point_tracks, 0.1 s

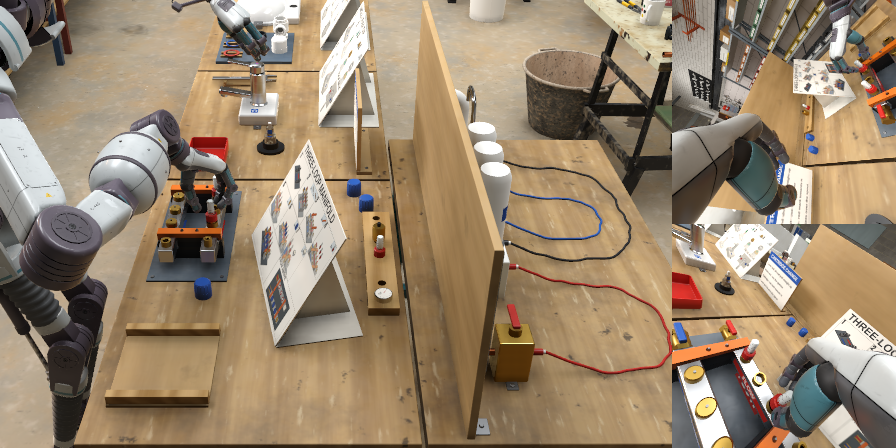R -310 -52 1947, -2 85 53, 86 -26 44, 35, tips 22 32 153, 30 87 154, 6 87 154. L -225 -469 2190, 44 66 61, -55 -34 76, 36, tips 21 -30 153, 30 -86 154, 6 -86 154. Base. Camera 1185, 1 -83 -56
0: (202.9, 157.2, 1.884)
1: (195.7, 204.3, 1.935)
2: (216.8, 198.7, 1.960)
3: (0.022, 0.032, 0.153)
4: (0.030, 0.087, 0.154)
5: (0.006, 0.087, 0.154)
10: (229.0, 14.0, 2.116)
11: (247.1, 48.3, 2.211)
12: (256.9, 52.0, 2.169)
13: (0.021, -0.030, 0.153)
14: (0.030, -0.086, 0.154)
15: (0.006, -0.086, 0.154)
base: (0.000, 0.000, 0.000)

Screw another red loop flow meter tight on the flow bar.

0: (202.9, 157.7, 1.880)
1: (198.1, 206.3, 1.928)
2: (215.0, 196.7, 1.965)
3: (0.022, 0.031, 0.153)
4: (0.030, 0.087, 0.155)
10: (229.3, 14.1, 2.117)
11: (247.3, 48.4, 2.212)
12: (257.2, 52.1, 2.170)
15: (0.006, -0.087, 0.154)
